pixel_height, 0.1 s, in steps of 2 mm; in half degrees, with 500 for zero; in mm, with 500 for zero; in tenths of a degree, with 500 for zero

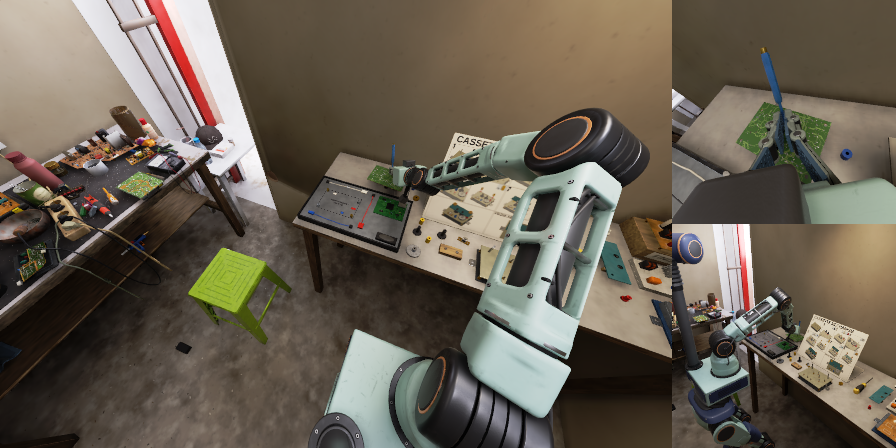R 234 598 718, -11 54 83, 99 0 12, 3. Base. Camera 1463, 0 80 60, 100 0 0

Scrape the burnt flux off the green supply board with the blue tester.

R394173432498500500497
